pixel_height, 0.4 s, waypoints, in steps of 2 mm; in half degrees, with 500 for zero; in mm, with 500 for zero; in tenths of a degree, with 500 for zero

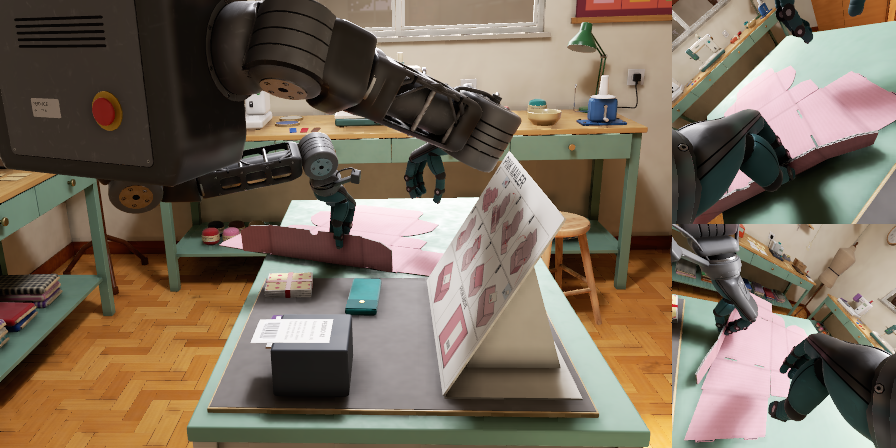R 181 392 1411, 0 100 0, -67 0 75, 46, tips 15 16 124, 21 77 125, 4 77 125, -13 78 122. L -2 486 1390, -5 99 -10, -37 -11 -92, 0, tips 15 -31 123, 20 -43 123, 5 -45 124, -12 -46 122. Base. Camera 1362, -1 31 95, 100 3 0

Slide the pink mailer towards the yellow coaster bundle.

R425193485500500500501t500500500i500500500m500500500r500501500 L352248436499464501500t503476492i498511494m501510494r501503499 B500500500
